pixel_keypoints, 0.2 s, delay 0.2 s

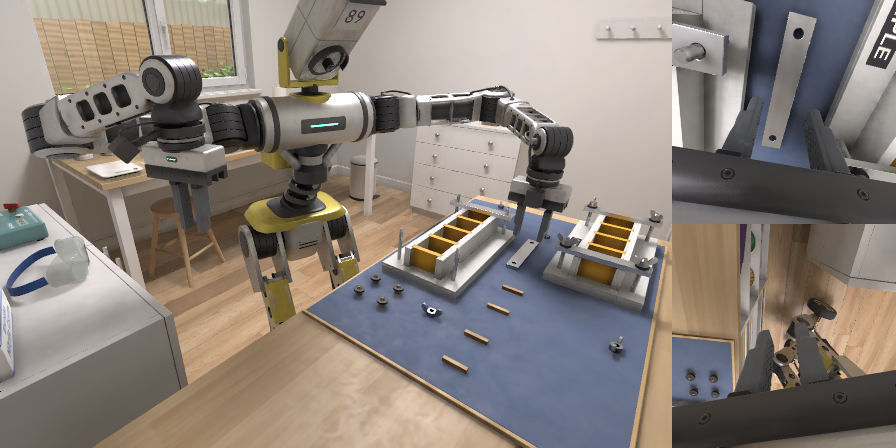R -220 -3 592, 0 91 42, -93 -16 33, 22. L 441 20 863, -1 90 43, 75 29 -59, 40. Base. Camera 452, 1 -91 -42

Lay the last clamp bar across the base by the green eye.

R347383501 L699459519700538518674525517 B500500500
